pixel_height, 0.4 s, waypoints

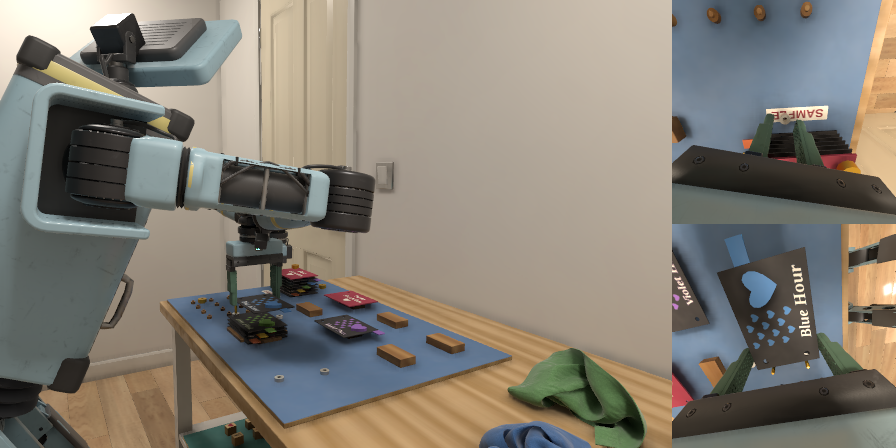R -172 270 1002, 0 100 0, -85 0 -53, 87. L -168 320 1303, -2 100 1, -26 -1 96, 28. Base. Camera 358, 0 11 99, 100 -1 0

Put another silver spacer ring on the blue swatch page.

R254295088500500500491 L274286033500497499500 B500500500
